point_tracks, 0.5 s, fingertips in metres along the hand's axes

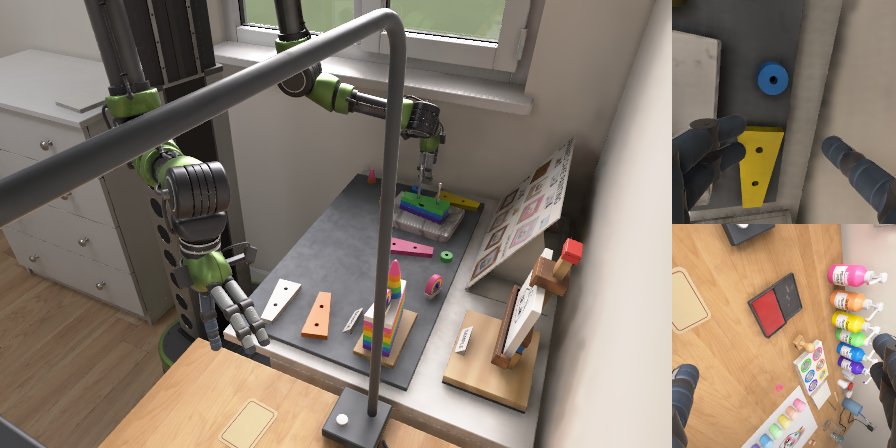R -155 176 740, 35 94 1, 58 -21 -79, 126, tips 0 -75 146, 12 74 147, -12 74 147. L 281 -168 1461, 13 67 73, 40 -71 58, 57, tips 0 38 145, 12 -36 146, -12 -36 147. Base. Camera 835, 0 -81 -59
0: (204.3, 265.5, 0.739)
1: (214.0, 340.9, 0.798)
2: (254.0, 338.6, 0.682)
3 thumb: (0.000, -0.075, 0.146)
4 index: (0.012, 0.074, 0.147)
5 middle: (-0.012, 0.074, 0.147)
10: (429.6, 134.3, 1.373)
11: (432.7, 158.5, 1.483)
12: (425.3, 175.0, 1.438)
13 thumb: (0.000, 0.038, 0.145)
14 index: (0.012, -0.036, 0.146)
15 middle: (-0.012, -0.036, 0.147)
base: (0.000, 0.000, 0.000)

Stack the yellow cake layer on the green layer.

0: (204.3, 265.1, 0.740)
1: (213.9, 340.4, 0.798)
2: (253.9, 338.0, 0.683)
10: (455.7, 152.5, 1.393)
11: (452.3, 182.5, 1.492)
12: (447.6, 195.0, 1.433)
13 thumb: (0.000, 0.037, 0.146)
14 index: (0.012, -0.037, 0.146)
15 middle: (-0.012, -0.037, 0.147)
